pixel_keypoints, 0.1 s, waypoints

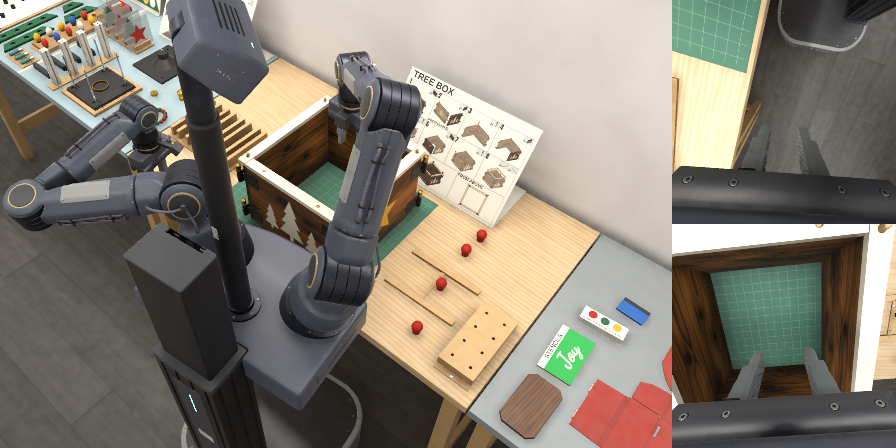R 37 -201 1516, -1 64 77, 76 51 -41, 46. L -462 -115 1594, -1 64 76, -49 67 -57, 30. Base. Camera 1313, 1 -64 -77

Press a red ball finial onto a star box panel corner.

R541328494529376494549393494 L314382500318442500330424500 B500500501
